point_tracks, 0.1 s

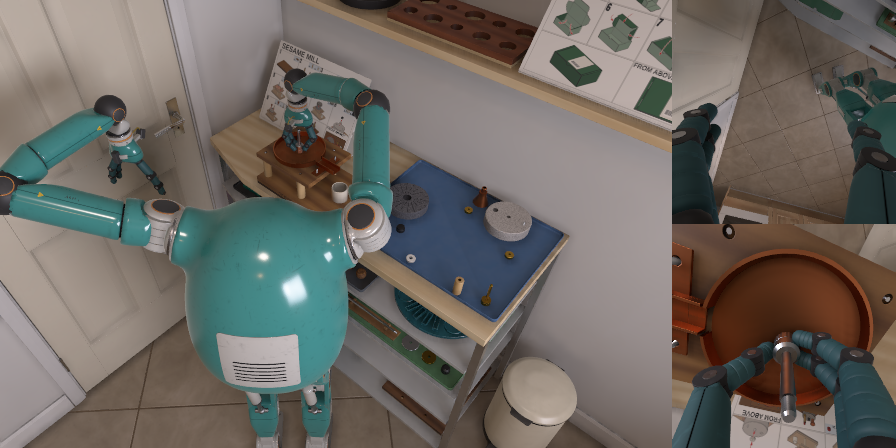R -115 -251 1685, 0 69 73, -95 -24 22, 16, tips 0 -17 145, 12 16 146, -12 16 146. L -538 -111 1426, 1 69 73, 93 26 -26, 126, tips 0 75 145, 12 -74 147, -12 -74 147. Base. Camera 1198, 0 -69 -73
0: (297.3, 113.4, 1.598)
1: (304.4, 145.9, 1.681)
2: (294.0, 143.6, 1.689)
3: (0.000, -0.017, 0.145)
4: (0.012, 0.016, 0.146)
5: (-0.012, 0.016, 0.146)
10: (123.8, 147.1, 1.339)
11: (159.6, 188.7, 1.407)
12: (115.0, 175.6, 1.445)
13: (0.000, 0.075, 0.145)
14: (0.012, -0.074, 0.147)
15: (-0.012, -0.074, 0.147)
base: (0.000, 0.000, 0.000)

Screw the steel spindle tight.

0: (297.7, 113.0, 1.598)
1: (305.0, 145.1, 1.682)
2: (294.1, 143.5, 1.688)
3: (0.000, -0.018, 0.145)
4: (0.012, 0.017, 0.146)
5: (-0.012, 0.018, 0.146)
10: (123.8, 147.1, 1.339)
11: (159.7, 188.7, 1.407)
12: (115.0, 175.6, 1.445)
